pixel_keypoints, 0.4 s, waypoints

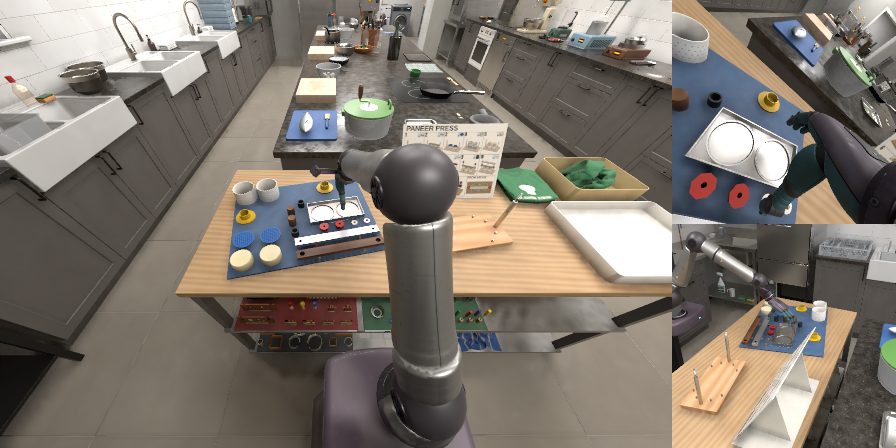R 18 -106 831, 0 67 74, -9 -74 67, 96, tips 15 -20 118, 21 113 120, 4 114 121, -13 114 117, -28 111 97. Base. Head 0 48. Camera 1510, 0 -67 -74

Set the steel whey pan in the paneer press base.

R495432567498484564495454557t500500500i500500500m500500500r500500500l500500500 B500500500
